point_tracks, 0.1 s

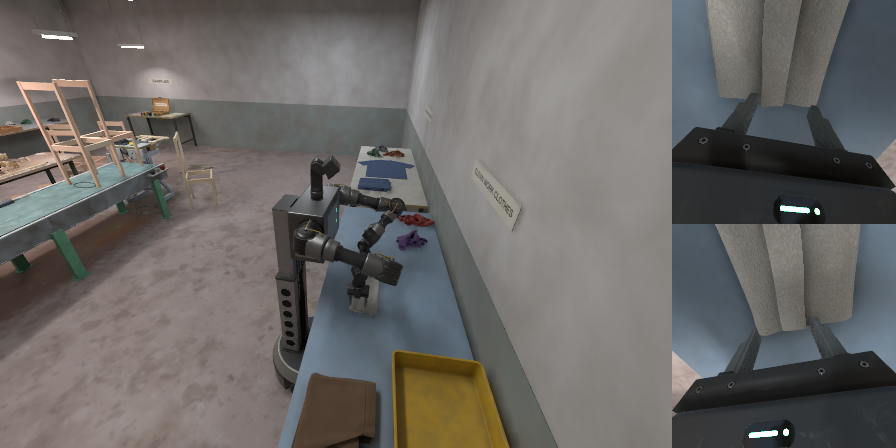R 118 428 1510, 1 87 50, 98 10 -19, 69. L 174 298 1736, 1 87 50, -97 -11 21, 69. Base. Camera 1180, 2 -86 -50
0: (357.7, 285.5, 1.450)
1: (348.8, 301.1, 1.518)
2: (365.2, 303.7, 1.501)
10: (363.8, 255.5, 1.676)
11: (355.9, 270.1, 1.745)
12: (370.3, 272.1, 1.727)
base: (0.000, 0.000, 0.000)

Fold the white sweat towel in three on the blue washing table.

0: (358.4, 287.1, 1.456)
1: (349.2, 302.6, 1.524)
2: (366.4, 305.1, 1.507)
10: (364.1, 256.8, 1.683)
11: (355.9, 271.5, 1.752)
12: (371.1, 273.3, 1.734)
